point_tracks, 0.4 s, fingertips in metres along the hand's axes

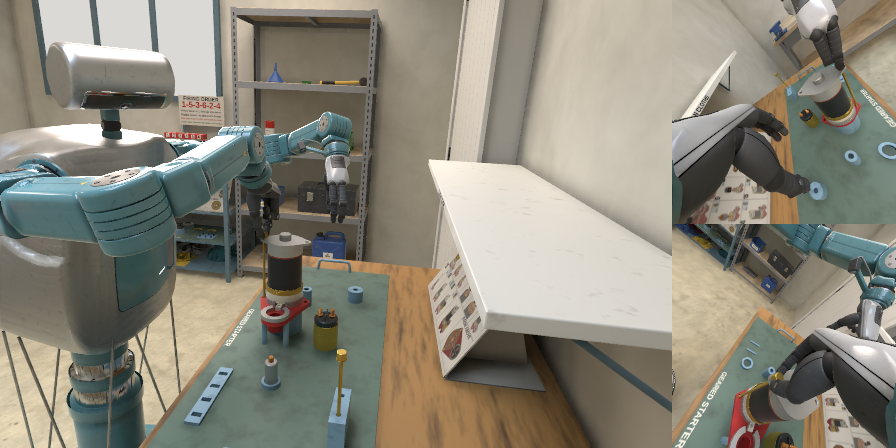R -156 15 916, -5 96 29, 35 -26 90, 1, tips 15 35 123, 16 59 125, 7 44 67. L -6 -29 1036, -4 96 29, -19 -30 94, 71, tips 16 -4 124, 24 -90 125, 7 -90 125. Base. Camera 1327, 4 -95 -30
0: (262.7, 175.1, 0.881)
1: (260.4, 231.3, 0.907)
2: (265.4, 228.6, 0.926)
3 thumb: (0.015, 0.035, 0.123)
4 index: (0.016, 0.059, 0.125)
5 middle: (0.007, 0.044, 0.067)
10: (334.6, 162.3, 1.001)
11: (329.3, 206.3, 1.079)
12: (336.3, 216.4, 0.993)
13 thumb: (0.016, -0.004, 0.124)
14 index: (0.024, -0.090, 0.125)
15 middle: (0.007, -0.090, 0.125)
base: (0.000, 0.000, 0.000)

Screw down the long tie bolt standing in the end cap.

0: (262.8, 175.1, 0.882)
1: (258.4, 230.2, 0.913)
2: (267.6, 229.6, 0.920)
3 thumb: (0.017, 0.050, 0.118)
4 index: (0.019, 0.043, 0.119)
5 middle: (0.007, 0.044, 0.063)
10: (334.5, 162.0, 1.001)
11: (329.2, 206.1, 1.079)
12: (336.2, 216.1, 0.994)
13 thumb: (0.015, -0.004, 0.124)
14 index: (0.023, -0.089, 0.125)
15 middle: (0.007, -0.091, 0.125)
